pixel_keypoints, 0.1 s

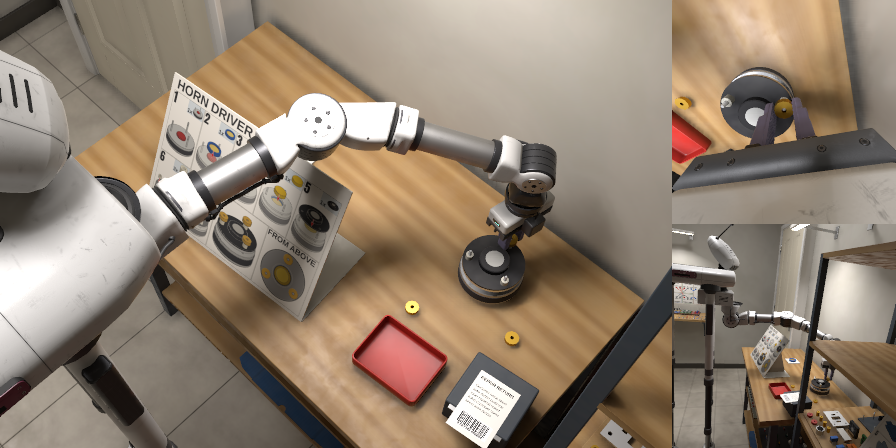R 323 26 1504, 1 52 86, 83 -48 28, 24. Base. Camera 2195, -1 -52 -85

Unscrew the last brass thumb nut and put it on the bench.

R685467500661531499686508501
